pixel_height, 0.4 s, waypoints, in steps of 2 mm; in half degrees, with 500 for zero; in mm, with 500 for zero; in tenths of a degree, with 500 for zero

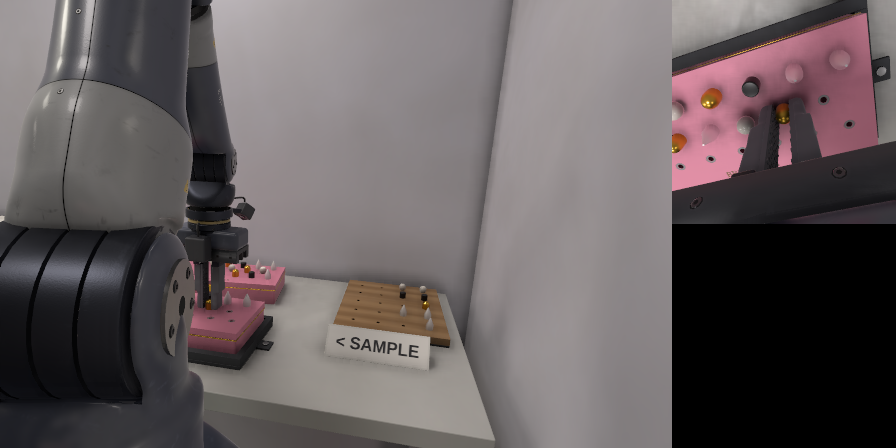R -189 250 572, 0 100 1, 99 0 -17, 12. Base. Camera 1174, 1 19 98, 100 -6 0

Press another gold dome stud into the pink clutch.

R209306456500500500488 B500500500
